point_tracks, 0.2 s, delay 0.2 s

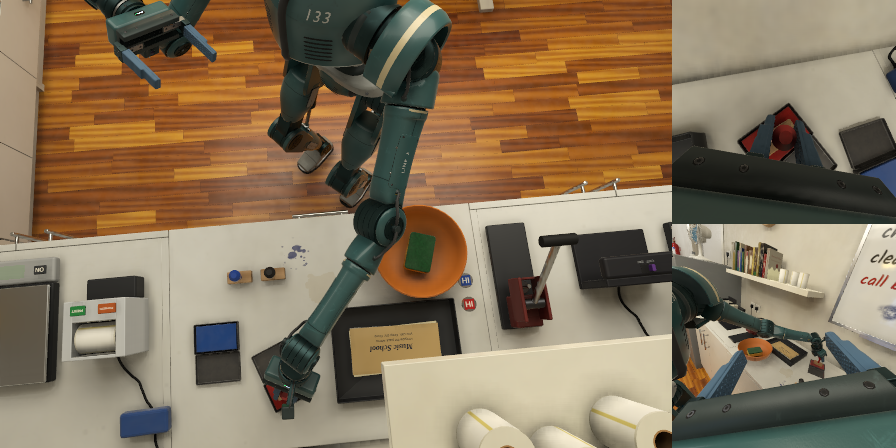R -263 -271 714, 72 69 -7, -60 58 -54, 110. L -117 397 953, -23 69 68, -93 -37 6, 26. Camera 1080, 0 -20 -98
0: (133.8, 19.1, 0.722)
1: (211.1, 51.4, 0.750)
2: (150.0, 79.8, 0.679)
10: (292.4, 372.6, 0.872)
11: (274.6, 392.1, 0.955)
12: (293.2, 400.1, 0.952)

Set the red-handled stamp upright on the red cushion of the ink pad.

0: (133.8, 19.0, 0.722)
1: (211.0, 51.4, 0.750)
2: (150.0, 79.8, 0.679)
10: (292.4, 372.7, 0.872)
11: (269.8, 390.1, 0.956)
12: (298.1, 402.2, 0.951)
